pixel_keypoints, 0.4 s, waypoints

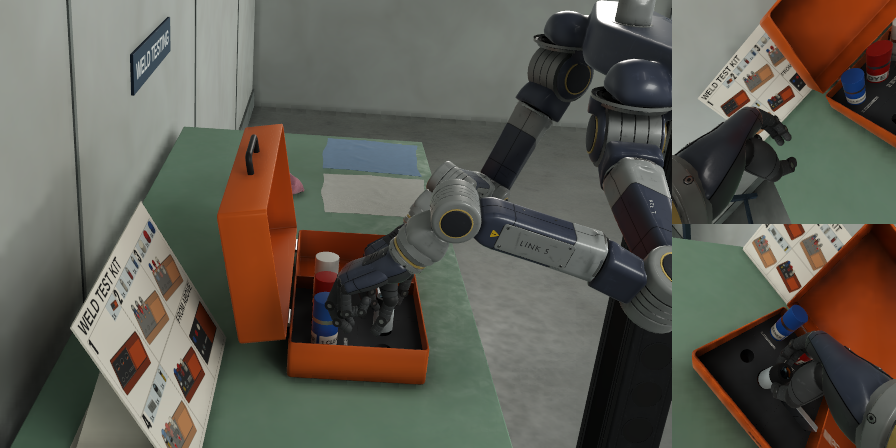R 88 137 1535, -7 91 40, -94 8 -34, 29, tips 15 24 124, 23 67 125, 6 68 125, -10 43 56, -22 42 51. L 38 147 1257, -7 91 40, 97 16 -20, 26, tips 15 -26 124, 23 -67 125, 6 -67 125, -10 -40 66, -22 -39 60. Base. Camera 837, 7 -91 -40

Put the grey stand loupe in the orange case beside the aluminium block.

R553525500555614499538617502t501517496i499490497m500491497r500500500l500500500 L532538500539652500512643500t500500500i500500500m500500500r500500500l500500500 B500500500
